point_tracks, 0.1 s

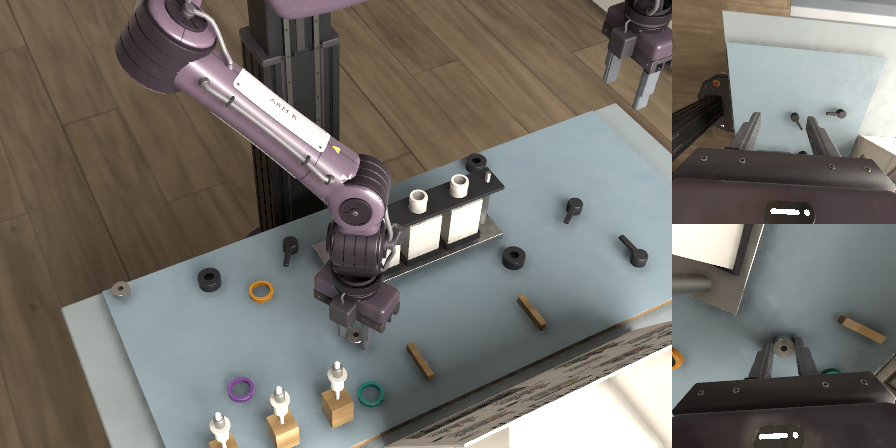R 28 159 1276, 1 67 75, 83 41 -37, 27. L 441 -208 1354, 1 67 74, 44 67 -60, 60. Base. Camera 1933, -1 -67 -74
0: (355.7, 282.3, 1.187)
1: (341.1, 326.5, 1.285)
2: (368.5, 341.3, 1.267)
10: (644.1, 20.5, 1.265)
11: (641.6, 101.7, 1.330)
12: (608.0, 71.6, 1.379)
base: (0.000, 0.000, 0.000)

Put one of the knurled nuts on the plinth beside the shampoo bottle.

0: (356.2, 277.2, 1.180)
1: (345.0, 323.8, 1.276)
2: (366.1, 334.8, 1.263)
10: (644.1, 20.6, 1.265)
11: (641.7, 101.7, 1.330)
12: (608.1, 71.6, 1.379)
